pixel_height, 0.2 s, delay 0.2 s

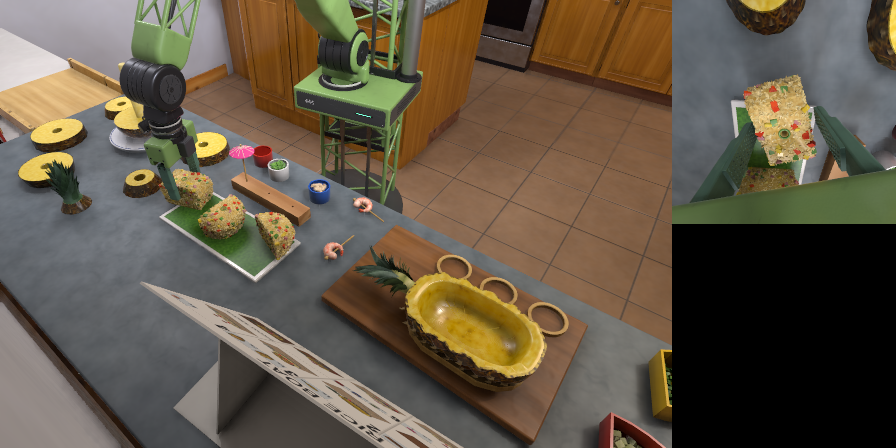R -348 598 765, 0 100 0, 31 0 95, 76. Base. Camera 650, 0 69 73, 100 1 0

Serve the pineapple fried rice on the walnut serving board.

R185184053500500500460 B500500500
